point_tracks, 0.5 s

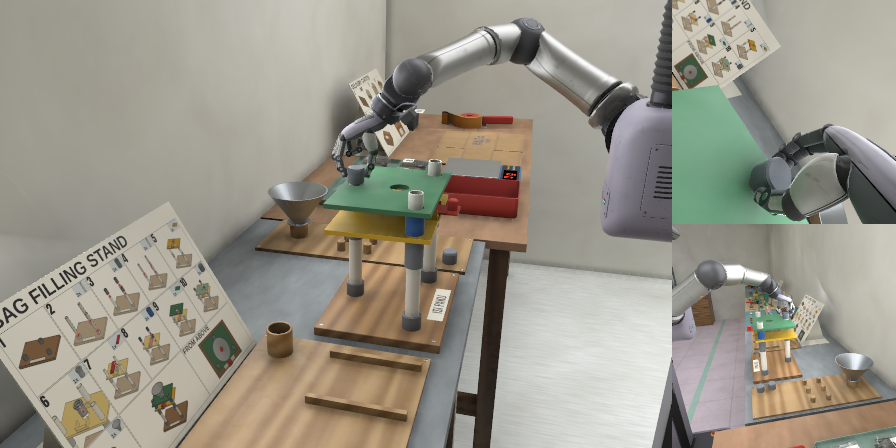R 37 -101 1191, -2 93 36, -99 -6 11, 28, tips 14 18 105, 19 59 105, 5 58 105, -8 36 47. Base. Camera 617, -1 -93 -37
0: (356.4, 107.1, 1.148)
1: (366.9, 170.6, 1.189)
2: (342.0, 169.3, 1.194)
3: (0.014, 0.018, 0.105)
4: (0.019, 0.059, 0.105)
5: (0.005, 0.058, 0.105)
6: (-0.008, 0.036, 0.047)
base: (0.000, 0.000, 0.000)

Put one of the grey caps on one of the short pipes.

0: (355.6, 101.0, 1.143)
1: (367.6, 164.8, 1.184)
2: (341.6, 163.8, 1.189)
3: (0.014, 0.016, 0.105)
4: (0.019, 0.060, 0.105)
5: (0.005, 0.059, 0.105)
